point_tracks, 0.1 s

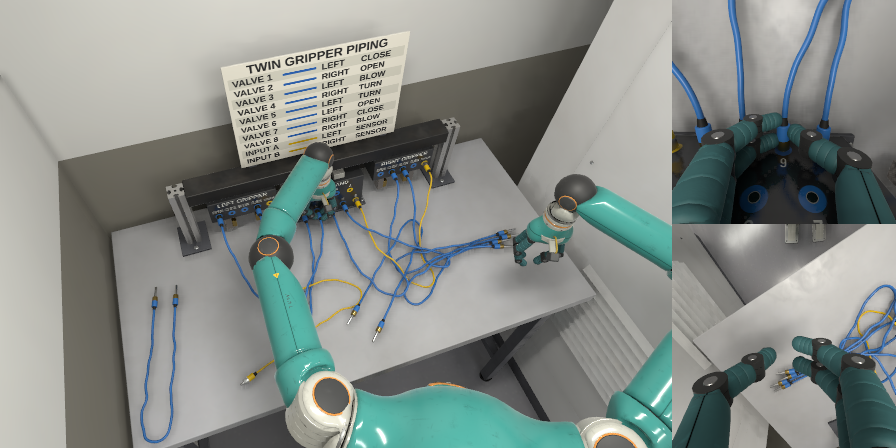R 448 78 1088, -2 58 81, -99 -14 7, 15, tips 0 -16 146, 12 16 146, -12 16 147. L -48 -27 1342, -2 58 81, -95 23 -19, 5, tips 0 12 144, 12 -10 146, -12 -12 146. Base. Camera 1128, 2 -58 -82
0: (550.6, 227.0, 0.991)
1: (538.0, 258.3, 1.087)
2: (522.4, 256.1, 1.090)
3: (0.000, -0.016, 0.146)
4: (0.012, 0.016, 0.146)
5: (-0.012, 0.016, 0.147)
10: (317.8, 186.3, 1.244)
11: (313.7, 214.6, 1.339)
12: (322.3, 212.6, 1.344)
13: (0.000, 0.012, 0.144)
14: (0.012, -0.010, 0.146)
15: (-0.012, -0.012, 0.146)
base: (0.000, 0.000, 0.000)

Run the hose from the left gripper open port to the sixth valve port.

0: (550.2, 226.6, 0.992)
1: (537.7, 258.0, 1.088)
2: (522.0, 255.8, 1.091)
3: (0.000, -0.017, 0.146)
4: (0.012, 0.017, 0.147)
10: (316.4, 184.4, 1.249)
11: (313.2, 212.3, 1.345)
12: (320.0, 210.7, 1.349)
13: (0.000, -0.013, 0.131)
14: (0.012, 0.010, 0.136)
15: (-0.012, 0.009, 0.136)
